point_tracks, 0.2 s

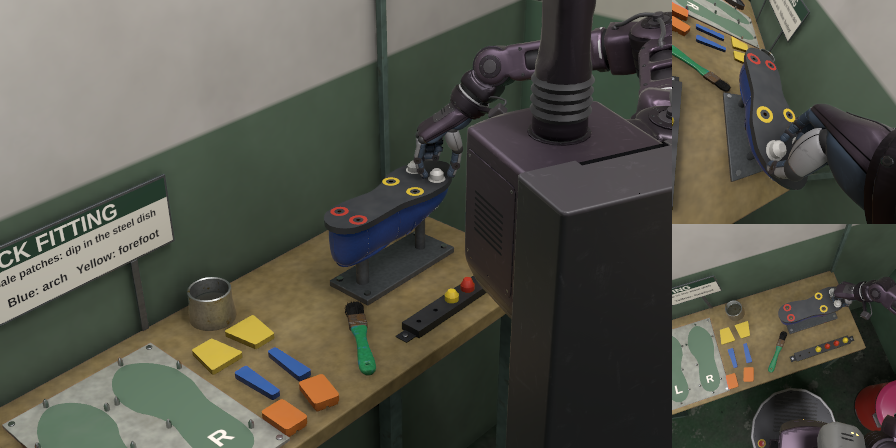R 168 -87 1714, 6 86 51, -100 5 4, 19, tips 13 17 105, 12 61 105, 6 36 62, -8 34 56, -18 33 50. Base. Camera 959, -5 -86 -50
0: (435.6, 104.0, 1.653)
1: (448.0, 170.1, 1.713)
2: (424.7, 171.2, 1.715)
3: (0.013, 0.017, 0.105)
4: (0.012, 0.061, 0.105)
5: (0.006, 0.036, 0.062)
6: (-0.008, 0.034, 0.056)
7: (-0.018, 0.033, 0.050)
base: (0.000, 0.000, 0.000)

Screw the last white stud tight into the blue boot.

0: (436.1, 104.1, 1.652)
1: (446.4, 168.3, 1.719)
2: (425.8, 173.4, 1.707)
5: (0.006, 0.037, 0.061)
6: (-0.008, 0.034, 0.055)
7: (-0.017, 0.033, 0.050)
